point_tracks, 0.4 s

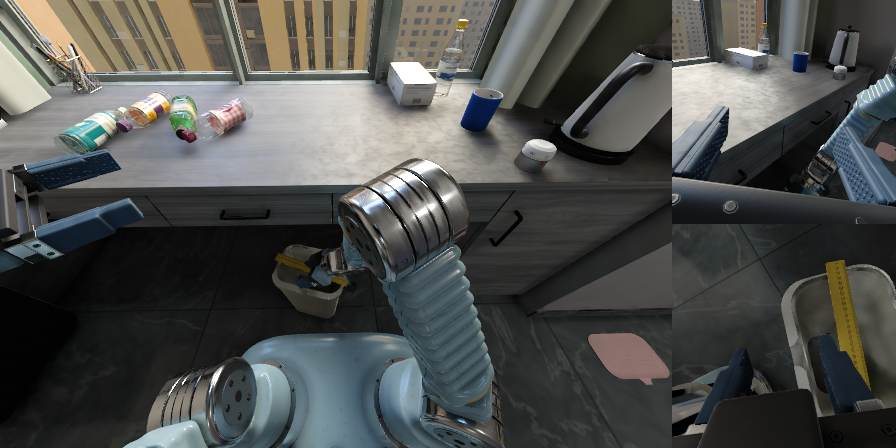R -95 153 690, -64 34 69, 32 -70 64, 62. L -271 -47 273, 76 -45 47, 64 66 -40, 94. Camera 1105, 0 -64 -77
0: (328.5, 264.4, 0.607)
1: (298.6, 284.3, 0.663)
2: (309.4, 262.0, 0.716)
10: (-39.8, 230.8, 0.216)
11: (124.7, 214.5, 0.250)
12: (101.9, 159.2, 0.295)

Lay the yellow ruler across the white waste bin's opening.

0: (324.7, 262.7, 0.574)
1: (293.3, 284.8, 0.627)
2: (304.5, 261.3, 0.681)
10: (-40.1, 230.9, 0.216)
11: (124.8, 214.5, 0.250)
12: (101.8, 159.1, 0.295)
